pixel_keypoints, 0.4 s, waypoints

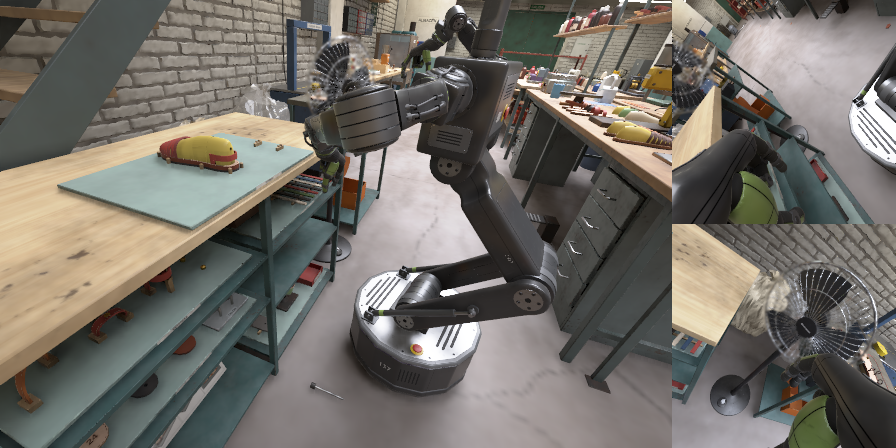R 317 -591 1206, -7 85 52, -81 -36 46, 83, tips 15 -2 125, 24 96 125, 6 97 125, -10 40 66, -21 39 60. L -17 -117 918, -20 81 56, -44 43 -79, 28, tips 14 -17 124, 15 -77 126, 7 -43 74, -10 -40 66, -21 -39 59. Base. Camera 1178, 7 -85 -52

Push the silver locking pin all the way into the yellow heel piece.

R584227500591281498565276502t500500500i500500500m500500500r500500500l500500500 L514450585504500584509493574t501499501i500501500m500500500r500500500l500500500 B500500500
